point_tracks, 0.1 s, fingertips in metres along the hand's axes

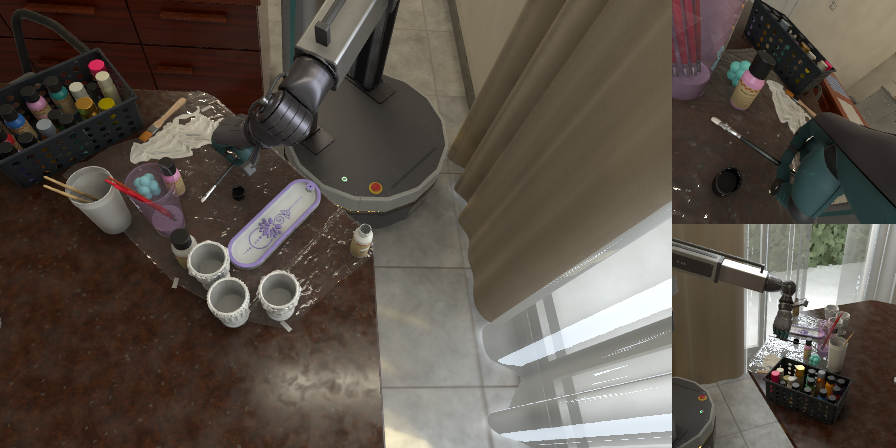R -202 -123 922, -9 45 89, -85 -50 17, 0, tips 18 39 104, 20 53 103, 7 32 75, -8 28 68, -17 30 59. Camera 1587, 9 -45 -89
0: (227.9, 123.7, 0.815)
1: (238.8, 164.4, 0.920)
2: (230.8, 159.7, 0.923)
3 thumb: (0.018, 0.039, 0.104)
4 index: (0.020, 0.053, 0.103)
5 middle: (0.007, 0.032, 0.075)
6 ring: (-0.008, 0.028, 0.068)
7 little: (-0.017, 0.030, 0.059)

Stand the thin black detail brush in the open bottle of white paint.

0: (228.9, 123.7, 0.811)
1: (239.3, 164.8, 0.916)
2: (231.2, 160.0, 0.919)
3 thumb: (0.019, 0.043, 0.101)
4 index: (0.021, 0.049, 0.101)
5 middle: (0.007, 0.032, 0.072)
6 ring: (-0.008, 0.028, 0.067)
7 little: (-0.016, 0.030, 0.059)
